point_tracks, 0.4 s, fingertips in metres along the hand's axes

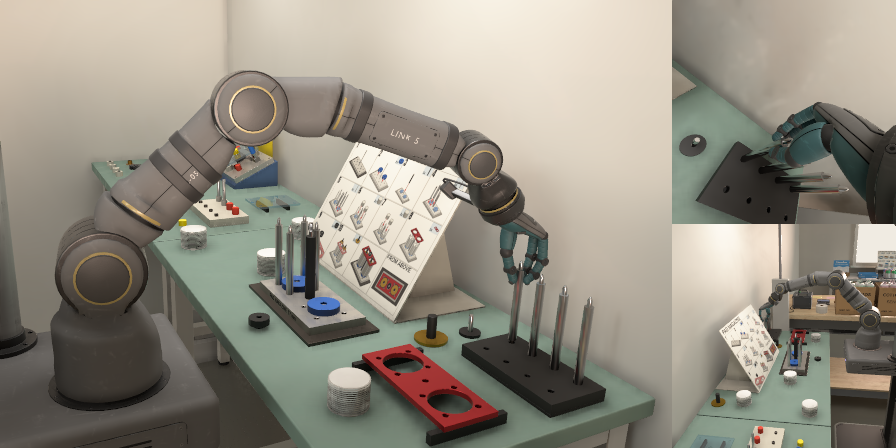R 277 78 1015, -3 96 28, 94 -7 33, 7, tips 13 29 105, 20 49 105, 5 48 105. Base. Camera 1340, 3 -96 -29
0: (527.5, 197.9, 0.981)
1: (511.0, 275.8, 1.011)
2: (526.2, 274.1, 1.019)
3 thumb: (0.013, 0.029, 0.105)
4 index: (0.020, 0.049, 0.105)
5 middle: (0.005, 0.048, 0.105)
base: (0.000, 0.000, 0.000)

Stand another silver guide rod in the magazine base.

0: (507.2, 164.4, 0.981)
1: (493.5, 243.0, 1.012)
2: (504.9, 241.9, 1.019)
3 thumb: (0.013, 0.035, 0.103)
4 index: (0.019, 0.046, 0.104)
5 middle: (0.005, 0.046, 0.104)
